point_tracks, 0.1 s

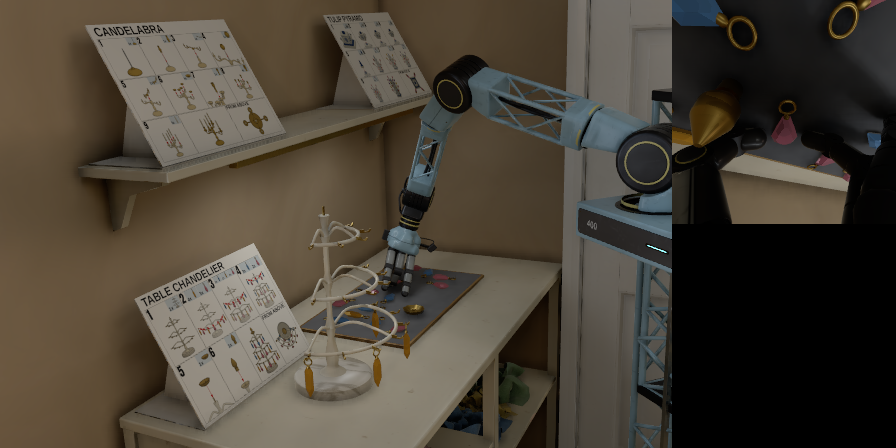R 164 176 2324, -29 94 18, 2 20 -98, 41, tips 0 -33 157, 30 124 157, 0 31 161, -30 125 157. Base. Camera 788, -5 -97 -26
0: (401.2, 244.0, 2.302)
1: (388.1, 278.2, 2.355)
2: (389.9, 283.7, 2.294)
3: (0.000, -0.033, 0.157)
4: (0.030, 0.124, 0.157)
5: (0.000, 0.031, 0.161)
6: (-0.030, 0.125, 0.157)
base: (0.000, 0.000, 0.000)

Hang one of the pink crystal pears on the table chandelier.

0: (401.4, 244.7, 2.302)
1: (388.4, 279.3, 2.352)
2: (390.0, 284.3, 2.296)
3: (0.000, -0.030, 0.158)
4: (0.030, 0.125, 0.157)
5: (0.000, 0.027, 0.160)
